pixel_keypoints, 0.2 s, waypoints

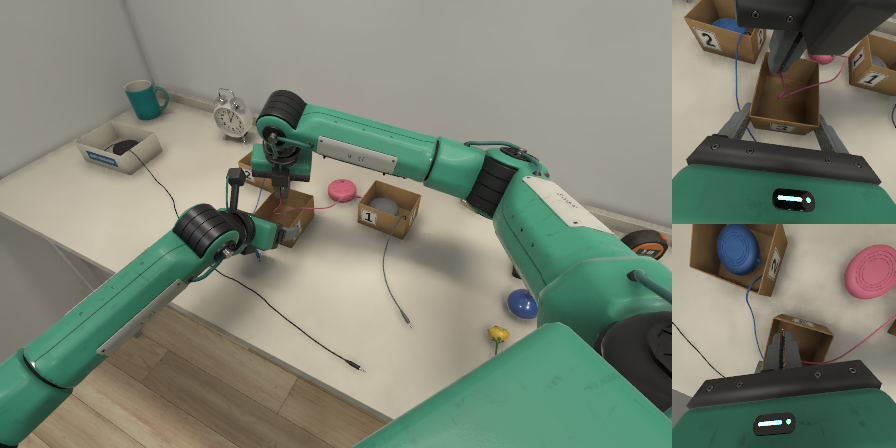R -116 -69 763, -14 50 86, 99 9 11, 5. L -129 2 732, 31 -6 95, 91 29 -28, 88. Camera 1351, 0 -70 -72

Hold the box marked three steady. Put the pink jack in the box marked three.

R447416534443466530450468529 L404507500459511501416490499
